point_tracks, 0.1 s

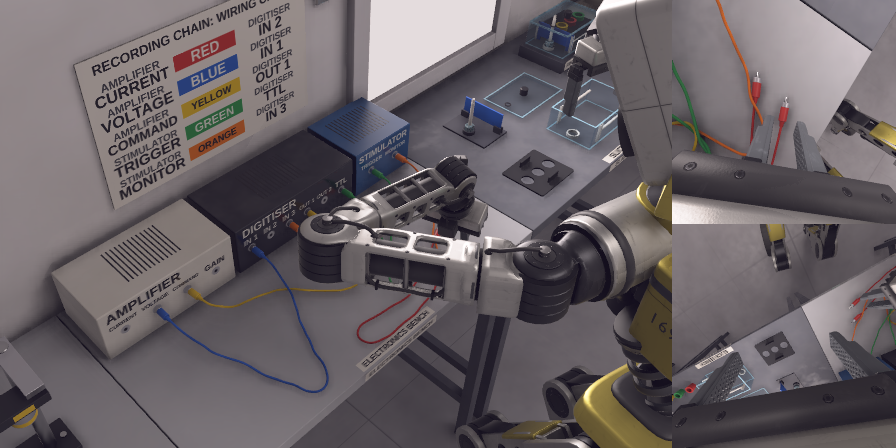R 462 -223 1305, 0 73 69, -88 33 -35, 110. L 230 24 1408, 15 48 87, 89 31 -33, 27. Base. Camera 1821, 0 -73 -69
0: (611.3, 37.3, 1.223)
1: (620.9, 88.2, 1.328)
2: (566.0, 108.0, 1.282)
10: (453.3, 204.3, 1.304)
11: (465.7, 239.2, 1.401)
12: (442.8, 231.6, 1.416)
base: (0.000, 0.000, 0.000)

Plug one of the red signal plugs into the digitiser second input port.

0: (611.1, 37.5, 1.223)
1: (620.8, 88.4, 1.328)
2: (565.9, 108.2, 1.283)
10: (453.6, 213.3, 1.332)
11: (465.6, 246.4, 1.429)
12: (443.1, 239.0, 1.444)
